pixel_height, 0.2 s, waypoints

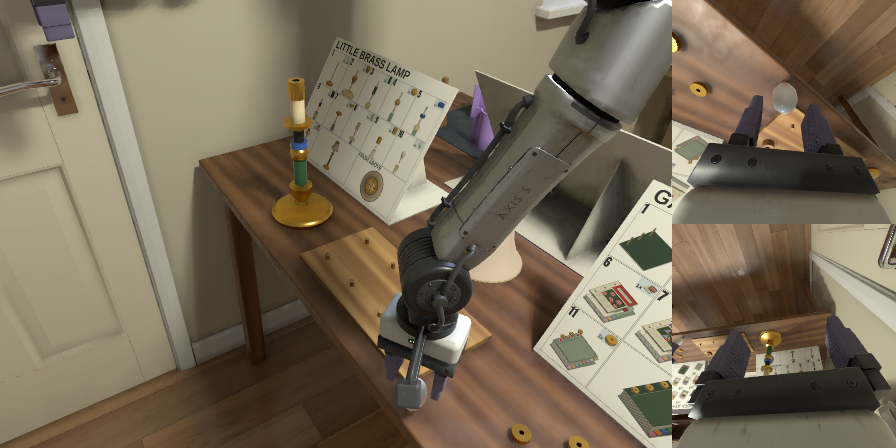R -447 208 817, 0 100 0, -53 0 85, 94. L 104 525 392, 0 100 0, -88 0 48, 49. Base. Camera 615, 0 59 81, 100 0 0

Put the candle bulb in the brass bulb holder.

R053023408 L415382069500500500496
